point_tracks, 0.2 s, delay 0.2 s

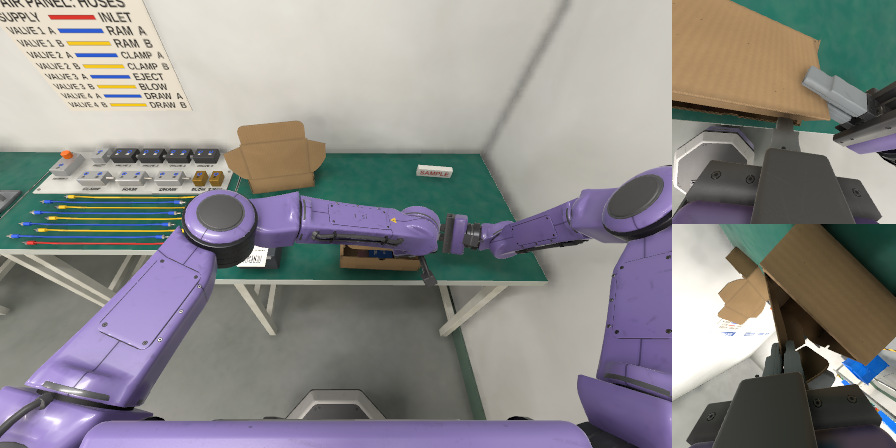R 220 14 714, -90 -12 41, 1 96 29, 7. L 199 72 685, 23 28 93, 97 -14 -20, 0. Base. Head 0 52. Camera 698, 0 -62 -79
0: (463.3, 234.1, 0.665)
1: (415.4, 223.5, 0.710)
2: (414.6, 232.9, 0.718)
10: (412.9, 240.2, 0.573)
11: (414.5, 249.7, 0.683)
12: (406.7, 250.6, 0.687)
base: (0.000, 0.000, 0.000)
head: (-0.001, 0.906)

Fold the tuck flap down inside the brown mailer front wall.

0: (462.5, 238.5, 0.668)
1: (414.9, 227.8, 0.713)
2: (414.2, 234.6, 0.719)
10: (407.5, 238.3, 0.589)
11: (410.6, 248.4, 0.698)
12: (402.9, 249.1, 0.702)
head: (-0.002, 0.904)
